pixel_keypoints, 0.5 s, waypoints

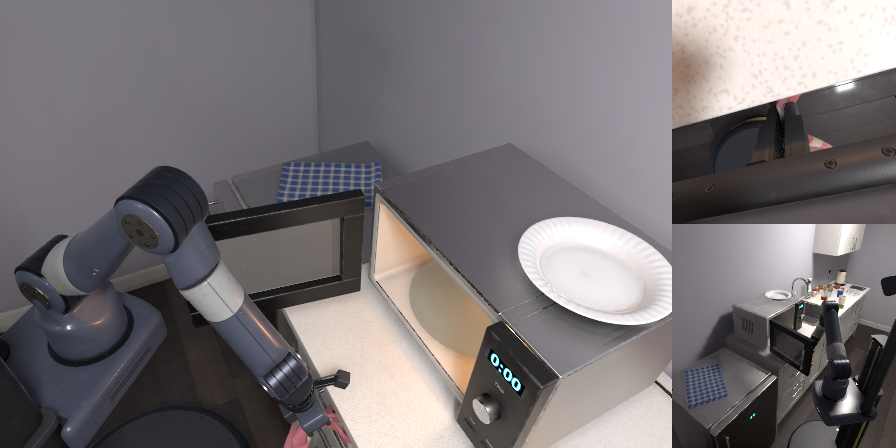R -33 389 964, 25 64 72, 45 58 -68, 5. Camera 1761, 0 -76 -65

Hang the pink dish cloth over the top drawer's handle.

R460759502483781501487793506
